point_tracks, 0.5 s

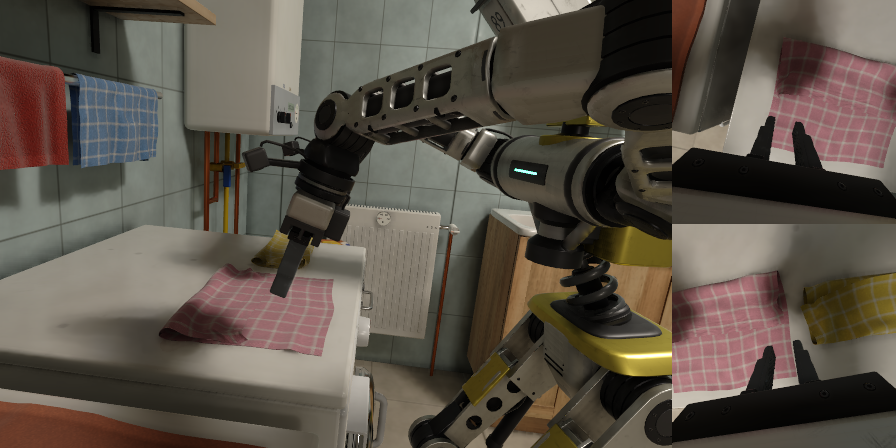R -62 21 751, -42 88 20, 0 -22 98, 26. L -66 72 526, -38 90 21, 4 -21 98, 26. Base. Camera 1120, 8 -97 -22
0: (328.6, 174.5, 0.727)
1: (299.6, 238.2, 0.728)
2: (301.8, 231.8, 0.773)
10: (317.7, 192.8, 0.501)
11: (285.4, 274.0, 0.548)
12: (279.3, 286.5, 0.504)
base: (0.000, 0.000, 0.000)

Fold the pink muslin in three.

0: (350.2, 192.8, 0.728)
1: (310.5, 250.4, 0.728)
2: (312.5, 243.4, 0.773)
10: (348.9, 219.6, 0.500)
11: (298.8, 289.8, 0.548)
12: (292.7, 303.6, 0.504)
